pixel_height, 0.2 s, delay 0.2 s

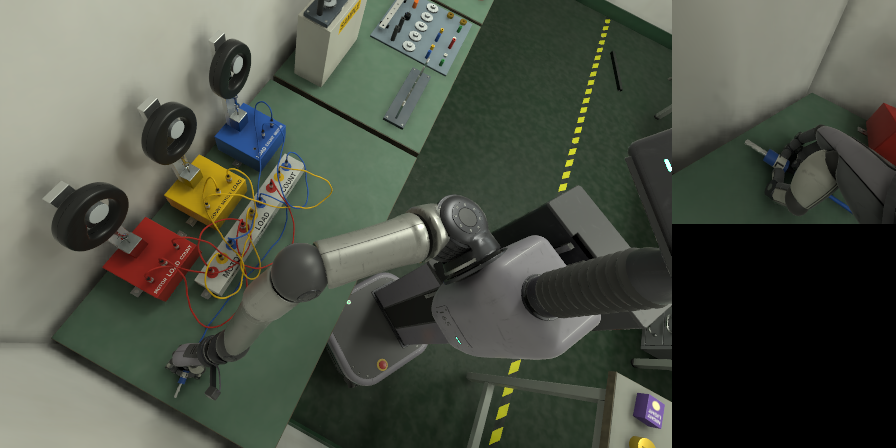R -211 893 -58, -14 87 -48, -96 0 28, 4, tips 15 27 90, 17 49 91, 5 37 58, -9 34 52. Base. Camera 891, 16 92 36, 99 -17 0

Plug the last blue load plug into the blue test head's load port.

R182373015500500500496t500503499i499497499m500500497r500500497 B500500500
